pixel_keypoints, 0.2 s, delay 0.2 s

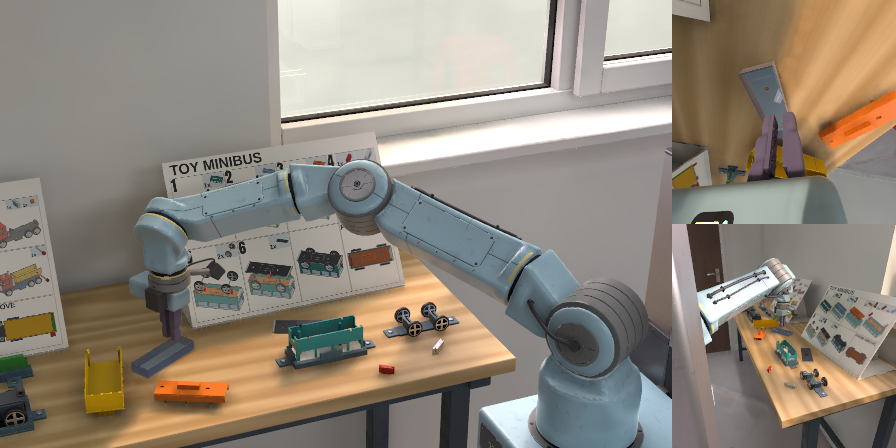R -274 181 1857, 0 91 42, 80 25 -54, 8. Camera 1016, 0 -90 -43

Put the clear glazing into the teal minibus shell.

R323570501321660502336669501
